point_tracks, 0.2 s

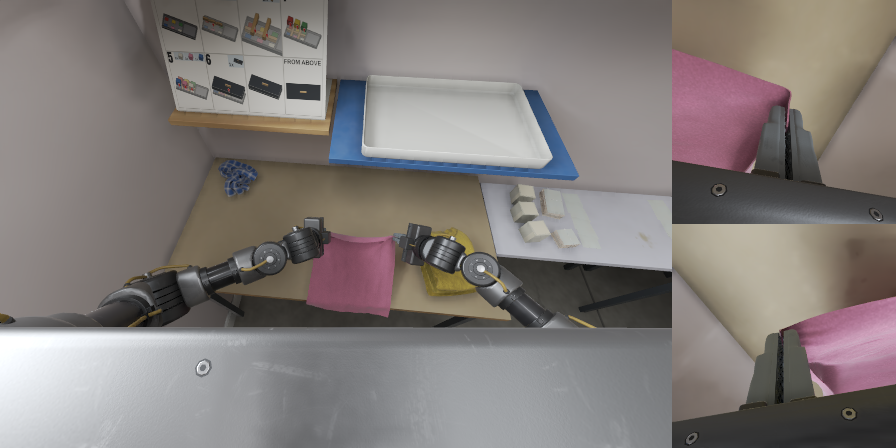R 195 43 812, -32 -15 93, -18 98 10, 2. L -44 25 820, 19 -12 97, 1 -99 -13, 2. Base. Head 0 60. Camera 1620, 0 -50 -87
0: (420.7, 245.3, 0.700)
1: (397.3, 233.1, 0.811)
2: (395.9, 240.0, 0.813)
10: (310.7, 237.6, 0.703)
11: (321.4, 227.5, 0.818)
12: (321.4, 234.3, 0.821)
base: (0.000, 0.000, 0.000)
head: (0.001, 1.048)

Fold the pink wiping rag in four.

0: (418.6, 238.5, 0.719)
1: (396.5, 227.3, 0.831)
2: (395.0, 234.9, 0.833)
10: (313.1, 231.6, 0.722)
11: (322.4, 223.0, 0.838)
12: (322.3, 229.0, 0.840)
